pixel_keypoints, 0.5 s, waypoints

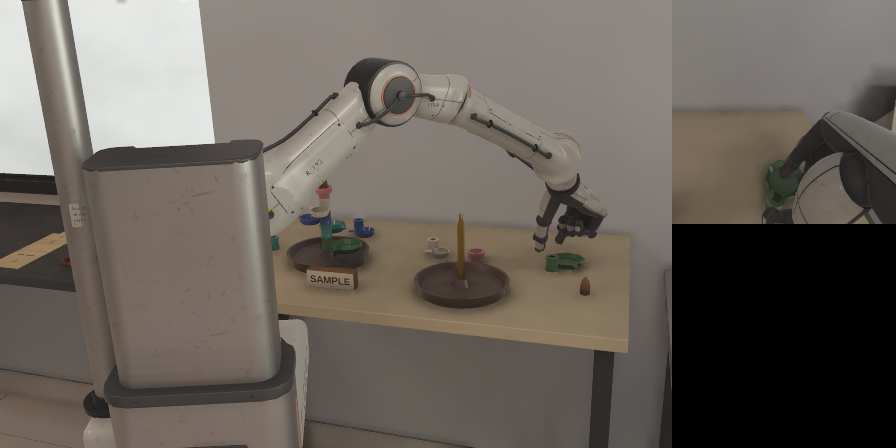R 472 34 1643, -15 80 58, 81 -24 53, 26, tips 21 34 177, 21 99 179, 9 62 105, -14 57 94, -30 56 85. Camera 668, -6 -94 -32

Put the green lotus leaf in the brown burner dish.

R732480509708549510719542508t500500500i500500500m500500500r500499500l500500500
